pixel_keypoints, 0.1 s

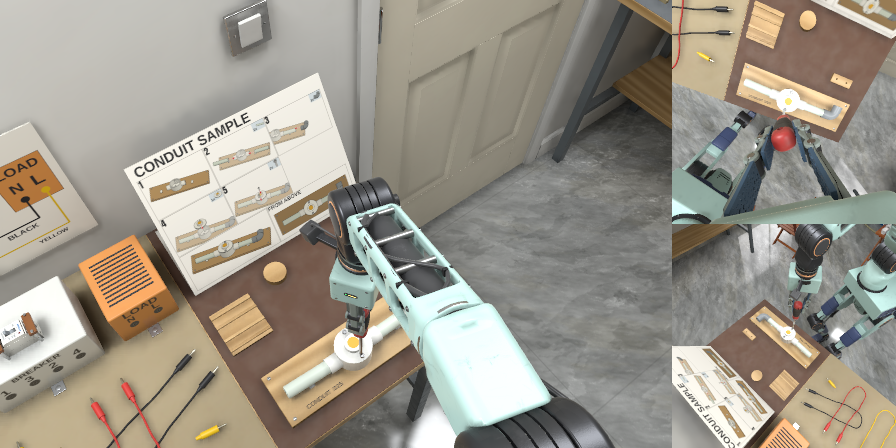R 39 139 911, 3 55 84, 32 -80 51, 32. Camera 1082, -2 -55 -84

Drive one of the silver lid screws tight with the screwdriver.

R524578498525652499522611498
